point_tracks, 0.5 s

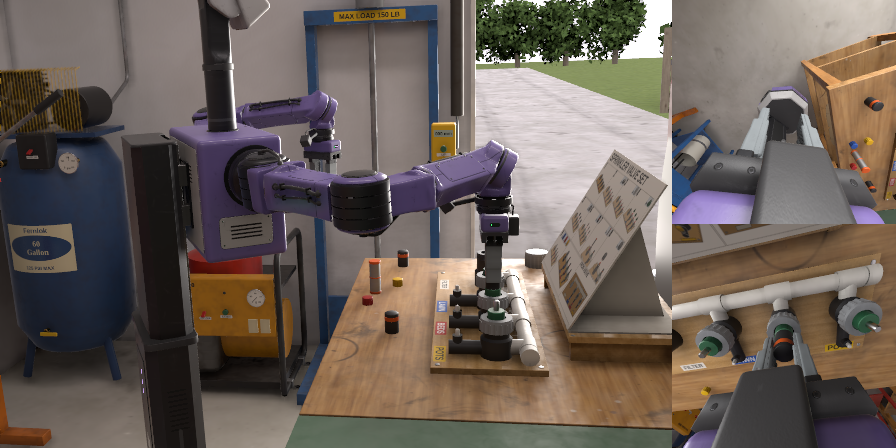R 300 95 1423, 4 97 23, -15 24 -96, 27. L -34 -108 2043, 4 97 23, 79 12 -61, 41. Base. Camera 553, -4 -97 -23
0: (492.6, 211.3, 1.395)
1: (491.3, 268.9, 1.445)
2: (492.7, 276.3, 1.401)
10: (320.8, 139.9, 2.015)
11: (331.3, 184.5, 2.024)
12: (314.0, 182.6, 2.061)
base: (0.000, 0.000, 0.000)

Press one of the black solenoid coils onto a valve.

0: (493.1, 203.0, 1.391)
1: (491.5, 260.1, 1.447)
2: (493.2, 269.1, 1.391)
10: (320.6, 140.0, 2.015)
11: (331.1, 184.5, 2.024)
12: (313.8, 182.6, 2.062)
